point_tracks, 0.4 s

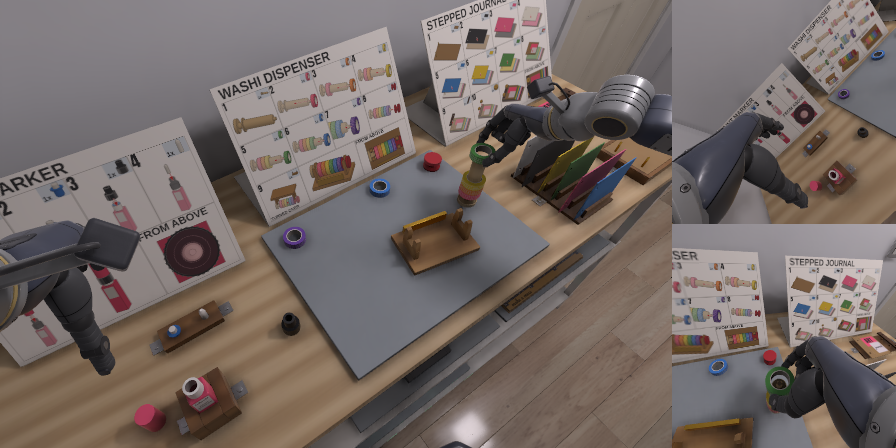R 291 -144 756, -47 54 70, 3 -78 63, 27, tips 14 17 125, 15 74 126, 6 45 63, -10 43 57, -22 41 51. L -226 79 378, 4 63 78, 33 73 -60, 96, tips 15 12 123, 21 -106 124, 4 -106 125, -13 -107 122, -28 -104 102. Base. Camera 1507, -3 -63 -78
0: (535.2, 102.4, 0.672)
1: (486.7, 157.2, 0.741)
2: (481.6, 141.3, 0.770)
3: (0.014, 0.017, 0.125)
4: (0.015, 0.074, 0.126)
5: (0.006, 0.045, 0.063)
6: (-0.010, 0.043, 0.057)
7: (-0.022, 0.041, 0.051)
10: (22.0, 228.3, 0.285)
11: (102.0, 359.7, 0.344)
12: (105.3, 257.7, 0.413)
13: (0.015, 0.012, 0.123)
14: (0.021, -0.106, 0.124)
15: (0.004, -0.106, 0.125)
16: (-0.013, -0.107, 0.122)
17: (-0.028, -0.104, 0.102)
base: (0.000, 0.000, 0.000)

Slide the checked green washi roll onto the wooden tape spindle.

0: (528.7, 117.4, 0.696)
1: (481.6, 166.4, 0.770)
2: (478.3, 155.7, 0.790)
3: (0.014, 0.025, 0.124)
4: (0.016, 0.065, 0.124)
5: (0.006, 0.044, 0.064)
6: (-0.010, 0.042, 0.057)
7: (-0.021, 0.041, 0.052)
10: (21.9, 228.2, 0.285)
11: (102.0, 359.6, 0.344)
12: (105.3, 257.6, 0.413)
